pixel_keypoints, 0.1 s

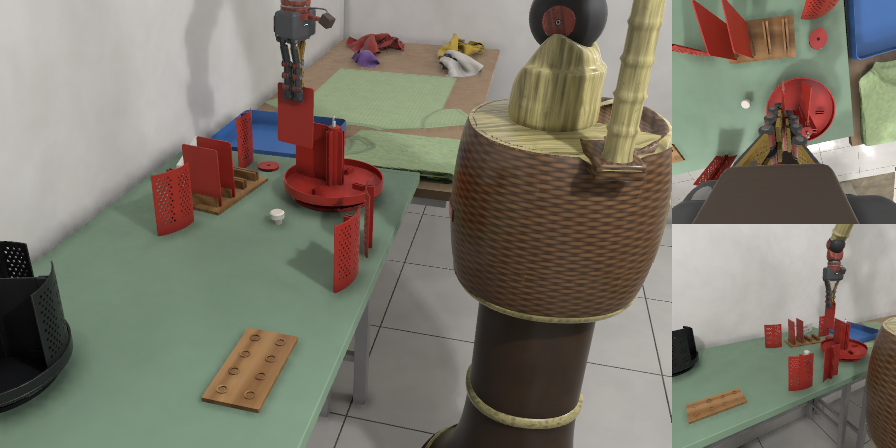R -91 -295 1529, -3 89 46, 49 -39 78, 2. Base. Camera 699, 1 -89 -46

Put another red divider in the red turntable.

R478208476476293479480290475 B500500500
